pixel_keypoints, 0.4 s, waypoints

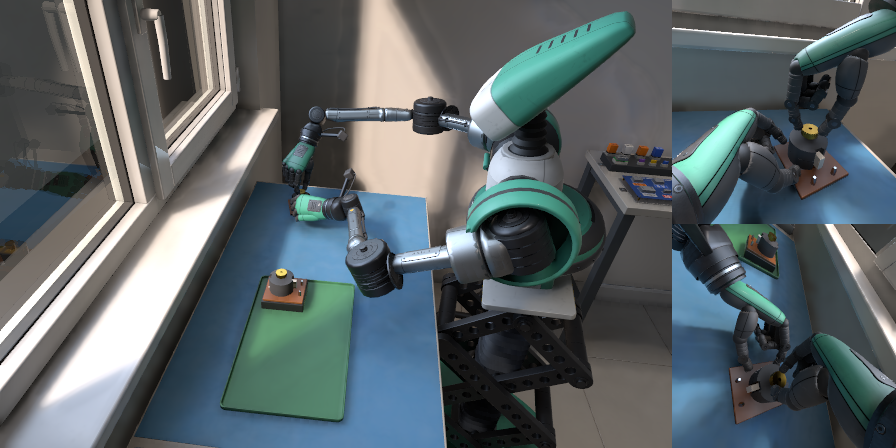R -105 -107 1460, -5 81 58, -51 48 -71, 10, tips 15 29 125, 15 65 126, 6 43 74, -10 40 66, -22 39 60. L -99 -49 1455, -25 15 96, 95 21 21, 22, tips 18 -22 124, 15 -74 126, 6 -44 74, -10 -40 66, -21 -39 60. Base. Camera 835, 4 -81 -58

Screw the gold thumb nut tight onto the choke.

R465397503466446501463451506t501513497i502488496m500500496r500500496l501500497 L474466505474481505458475504t491507501m500500500r500500499l500500500 B500501500
